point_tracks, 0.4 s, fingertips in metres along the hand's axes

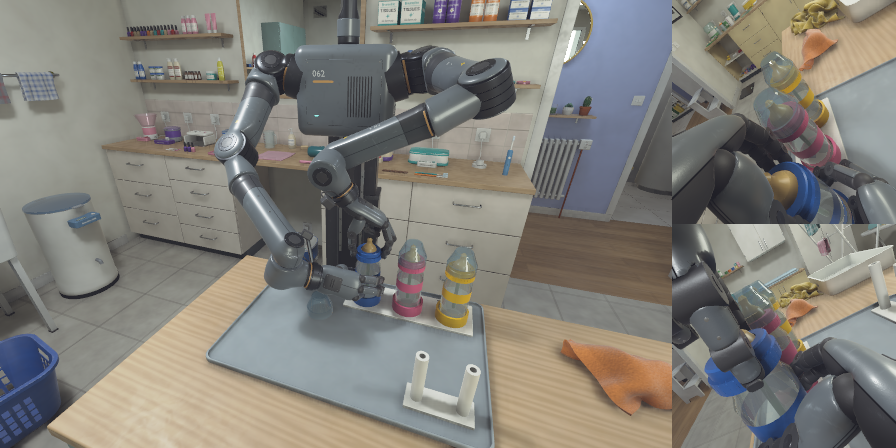R 79 135 802, 61 9 79, 74 29 -60, 54, tips 17 12 124, 27 82 125, 6 83 124, -14 43 57. L 81 65 767, -1 90 43, -100 -1 -1, 54, tips 17 -10 124, 27 -80 125, 6 -80 125, -14 -43 57. Camera 550, 0 -90 -44
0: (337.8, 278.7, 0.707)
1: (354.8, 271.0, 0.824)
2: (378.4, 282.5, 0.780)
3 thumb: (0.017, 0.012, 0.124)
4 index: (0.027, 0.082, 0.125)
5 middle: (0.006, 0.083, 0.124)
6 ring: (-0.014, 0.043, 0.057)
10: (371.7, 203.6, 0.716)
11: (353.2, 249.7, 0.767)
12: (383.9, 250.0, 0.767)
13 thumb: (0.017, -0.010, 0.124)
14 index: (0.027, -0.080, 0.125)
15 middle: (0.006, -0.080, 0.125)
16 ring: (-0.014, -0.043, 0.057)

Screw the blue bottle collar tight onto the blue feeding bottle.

0: (337.1, 279.2, 0.707)
1: (356.3, 272.7, 0.820)
2: (375.2, 282.0, 0.784)
3 thumb: (0.020, 0.055, 0.111)
4 index: (0.025, 0.057, 0.120)
5 middle: (0.006, 0.059, 0.117)
6 ring: (-0.013, 0.043, 0.056)
10: (372.8, 202.4, 0.715)
11: (355.2, 251.2, 0.756)
12: (385.5, 246.2, 0.777)
13 thumb: (0.017, -0.006, 0.123)
14 index: (0.027, -0.083, 0.125)
15 middle: (0.006, -0.083, 0.125)
16 ring: (-0.013, -0.043, 0.057)
